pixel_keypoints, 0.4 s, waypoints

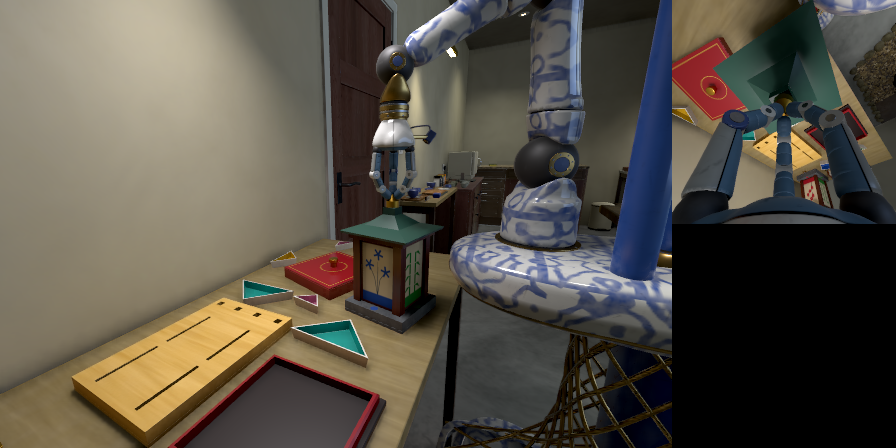R 124 -70 655, 3 97 23, -20 23 -95, 6, tips 0 -9 146, 10 6 147, -10 6 147. Base. Camera 364, -3 -97 -23

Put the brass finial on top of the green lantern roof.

R556373504555457499555458509t500495502i501501500m500500500
